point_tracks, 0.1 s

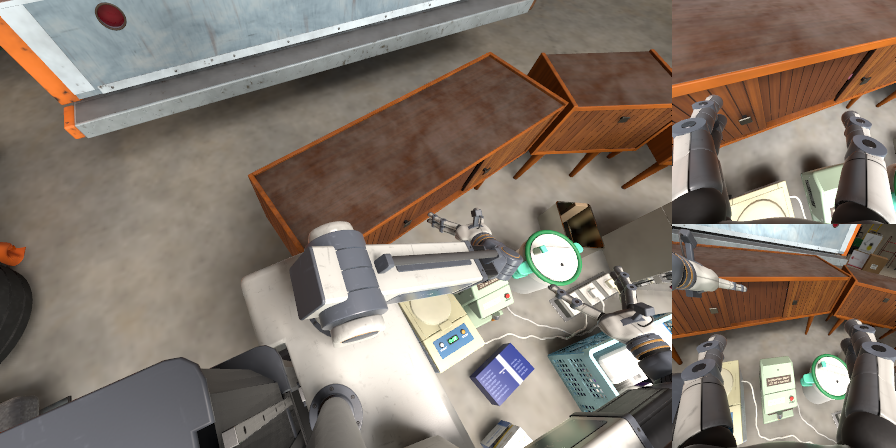R 616 143 702, -12 -67 74, 96 -28 -10, 126, tips 0 -75 146, 12 74 147, -12 74 147. L 373 -28 902, -13 -50 86, 99 -16 6, 126, tips 0 75 145, 12 -74 147, -12 -74 147. Camera 1402, 0 -46 -89
0: (628.2, 326.7, 0.613)
1: (554.9, 288.7, 0.709)
2: (616.9, 273.4, 0.694)
3: (0.000, -0.075, 0.146)
4: (0.012, 0.074, 0.147)
5: (-0.012, 0.074, 0.147)
10: (473.9, 234.5, 0.799)
11: (475.3, 210.6, 0.906)
12: (430.8, 217.9, 0.897)
13: (0.000, 0.075, 0.145)
14: (0.012, -0.074, 0.147)
15: (-0.012, -0.074, 0.147)

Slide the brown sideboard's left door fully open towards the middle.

0: (628.2, 326.7, 0.613)
1: (554.9, 288.6, 0.709)
2: (616.9, 273.3, 0.695)
10: (464.1, 240.1, 0.831)
11: (461.3, 216.3, 0.944)
12: (420.6, 227.7, 0.925)
